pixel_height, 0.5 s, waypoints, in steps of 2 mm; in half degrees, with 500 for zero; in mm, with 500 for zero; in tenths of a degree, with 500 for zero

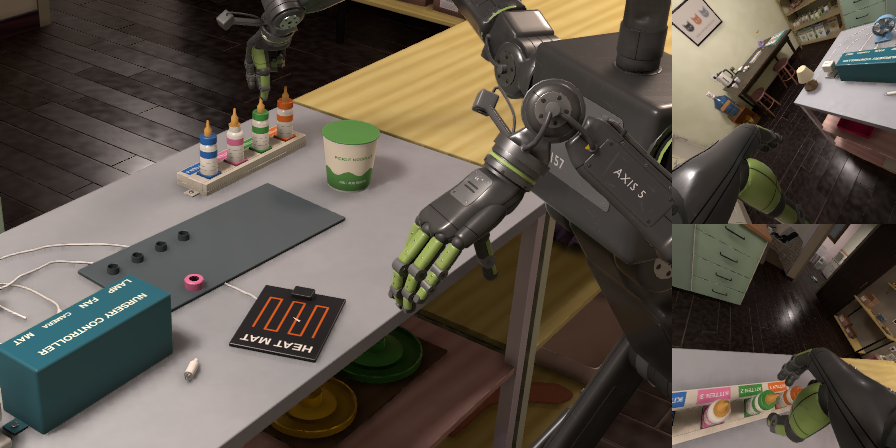R -116 823 2025, -1 100 0, -29 0 96, 45, tips 14 17 124, 24 77 125, 7 76 126, -10 40 62, -22 40 56. L 147 654 1060, 0 100 0, 90 0 43, 96, tips 15 12 123, 21 -106 124, 4 -106 125, -13 -107 122, -28 -104 102. Base. Camera 1840, 2 48 88, 100 -4 0

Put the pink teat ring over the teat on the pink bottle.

R247102514500464500499t501501500i500500500m500500500r500500504l500500502 L444281593500500500500 B500500500
